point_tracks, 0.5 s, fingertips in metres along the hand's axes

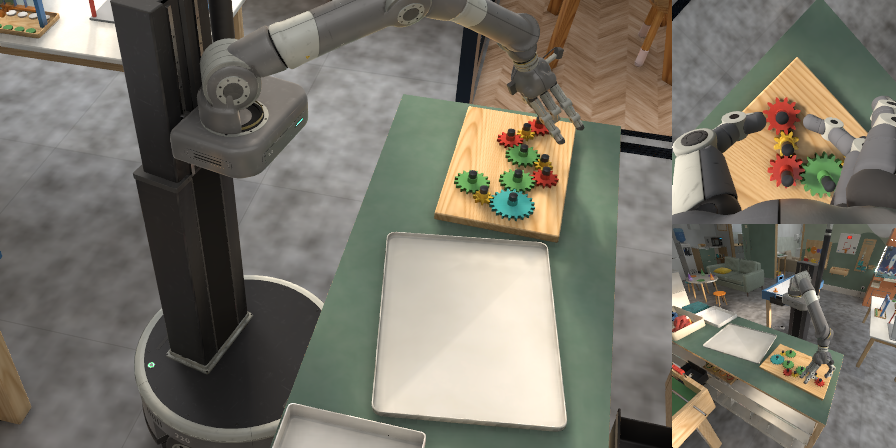R 534 -291 2204, 39 57 72, 44 58 -69, 47, tips 0 -35 161, 30 116 164, 0 36 166, -30 118 163. Base. Camera 1350, 0 -74 -67
0: (530.9, 78.4, 2.117)
1: (533.4, 104.3, 2.227)
2: (549.0, 117.0, 2.181)
3 thumb: (0.000, -0.035, 0.161)
4 index: (0.030, 0.116, 0.164)
5 middle: (0.000, 0.036, 0.166)
6 ring: (-0.030, 0.118, 0.163)
base: (0.000, 0.000, 0.000)

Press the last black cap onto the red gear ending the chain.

0: (535.2, 44.4, 2.049)
1: (528.7, 75.6, 2.162)
2: (547.5, 90.5, 2.109)
3 thumb: (0.000, -0.042, 0.166)
4 index: (0.030, 0.124, 0.158)
5 middle: (0.000, 0.040, 0.169)
6 ring: (-0.030, 0.125, 0.157)
